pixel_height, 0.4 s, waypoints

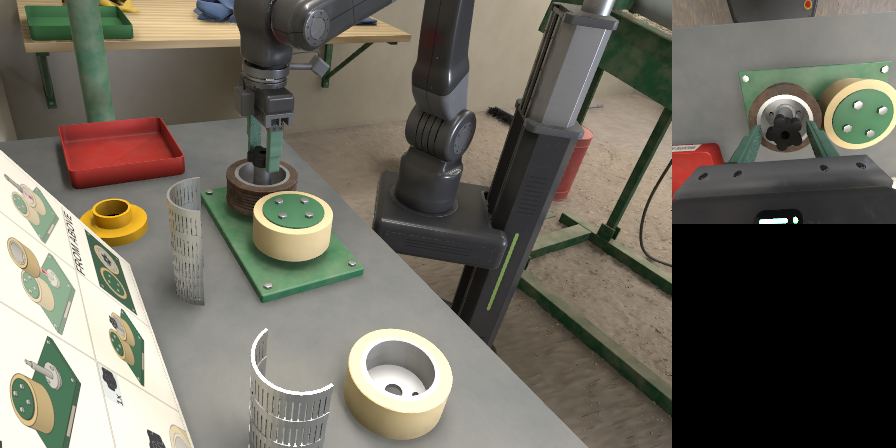R -78 376 745, 0 100 1, 51 0 -86, 63. Camera 494, 6 56 83, 99 -11 0

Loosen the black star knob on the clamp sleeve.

R263154119499600500500
